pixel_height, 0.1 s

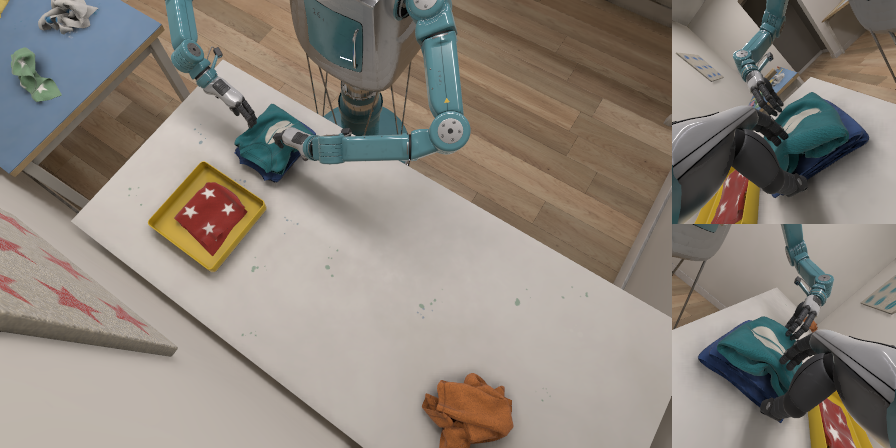R -326 1103 753, 19 97 -17, 73 -25 -64, 61, tips 15 9 124, 21 85 126, 4 85 126. L -172 1104 637, -22 97 14, 81 26 -52, 61, tips 15 -9 124, 21 -85 125, 4 -85 125. Base. Camera 1196, -4 94 35, 100 5 0

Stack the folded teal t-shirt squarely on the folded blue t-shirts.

R242112104502509501501t500500500i500500500m500500500 L295147103499492497501t500500500i500500500m500500500 B500500500
